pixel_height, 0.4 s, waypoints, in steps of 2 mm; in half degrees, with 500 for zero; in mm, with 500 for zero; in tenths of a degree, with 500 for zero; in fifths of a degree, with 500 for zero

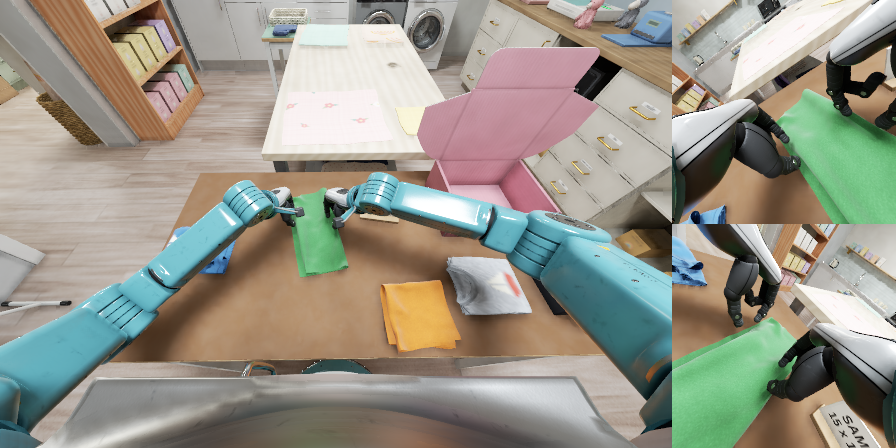R -12 510 381, -18 98 -4, -47 -5 88, 15, tips 15 26 124, 15 67 126, 6 44 74. L -124 509 390, 18 98 3, 9 2 -100, 14, tips 15 -26 124, 15 -67 126, 6 -43 74. Base. Head 0 54. Camera 1365, 0 81 58, 100 0 0

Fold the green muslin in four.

R331215424497512500499t500500500i500500500m500500500 L294222424500500500501t499501501i500500500m500500500 B500500500 E499499
